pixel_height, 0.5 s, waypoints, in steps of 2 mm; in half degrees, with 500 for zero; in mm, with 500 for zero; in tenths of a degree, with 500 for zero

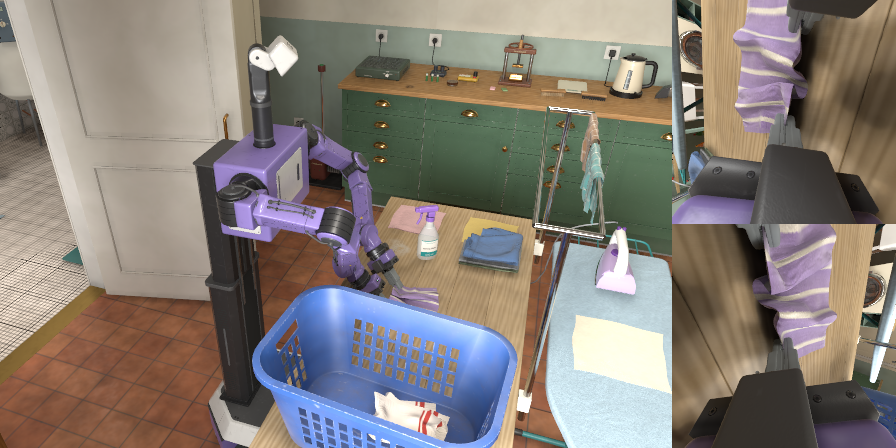R 163 1210 1416, 65 73 -19, 70 -68 -21, 3. L 207 1210 1537, 54 72 -45, -68 68 28, 3. Base. Camera 2032, 0 53 85, 100 1 0

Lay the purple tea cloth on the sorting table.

R385310411500501500502 L397283411500499500502 B500500500
